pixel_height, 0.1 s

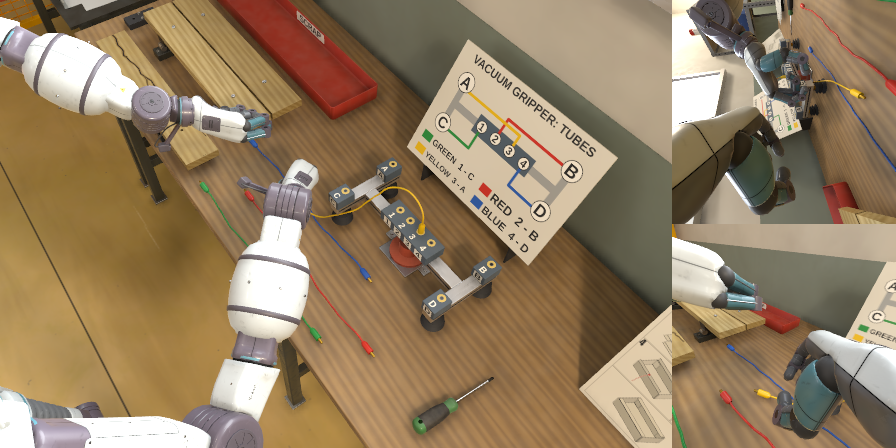R -110 1133 858, -28 92 28, 52 -10 85, 9, tips 24 37 133, 26 79 135, 8 54 93. L -176 1035 1009, 58 41 70, -79 10 60, 9, tips 24 -37 133, 26 -79 136, 8 -54 92. Camera 1229, 0 83 56, 100 0 0

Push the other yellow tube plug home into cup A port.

R281187068503509521499t500500500i500500500m500500500 L259116194500500500501t499500500i500500500m500500500
